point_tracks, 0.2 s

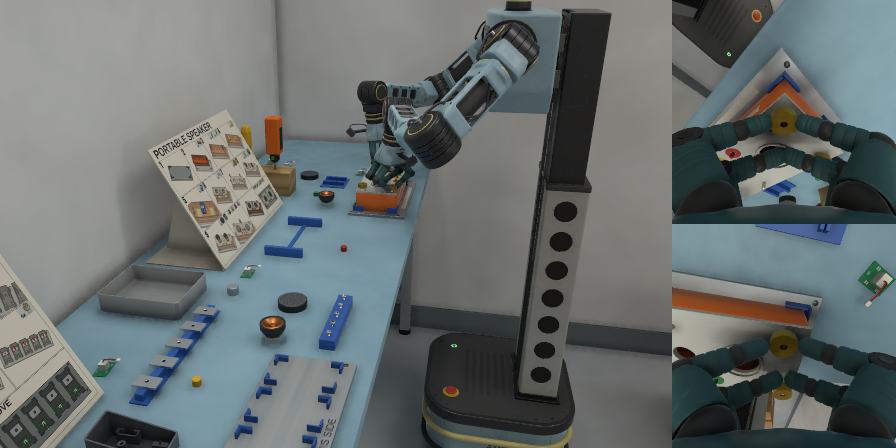R 137 -178 1800, 14 92 37, 5 -38 92, 24, tips 19 -21 108, 19 20 109, -19 8 107, -19 -9 107. L 138 -93 1602, -8 87 49, -83 22 -52, 18, tips 19 17 108, 19 -18 108, -19 -5 107, -19 5 107. Base. Camera 597, -1 -92 -39
0: (375.6, 125.3, 1.756)
1: (380.4, 166.2, 1.779)
2: (380.1, 162.0, 1.821)
3: (0.019, -0.021, 0.108)
4: (0.019, 0.020, 0.109)
5: (-0.019, 0.008, 0.107)
6: (-0.019, -0.009, 0.107)
10: (391.6, 146.7, 1.544)
11: (380.5, 189.6, 1.592)
12: (391.7, 187.0, 1.612)
13: (0.019, 0.017, 0.108)
14: (0.019, -0.018, 0.108)
15: (-0.019, -0.005, 0.107)
16: (-0.019, 0.005, 0.107)
base: (0.000, 0.000, 0.000)

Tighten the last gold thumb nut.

0: (375.1, 124.8, 1.758)
1: (384.6, 164.8, 1.789)
2: (373.2, 160.4, 1.833)
3: (0.019, -0.027, 0.111)
4: (0.019, 0.028, 0.111)
5: (-0.019, 0.025, 0.109)
6: (-0.019, -0.025, 0.109)
10: (392.0, 146.6, 1.544)
11: (386.4, 187.7, 1.606)
12: (395.2, 187.8, 1.604)
13: (0.019, 0.010, 0.104)
14: (0.019, -0.007, 0.102)
15: (-0.019, 0.002, 0.101)
16: (-0.019, -0.002, 0.101)
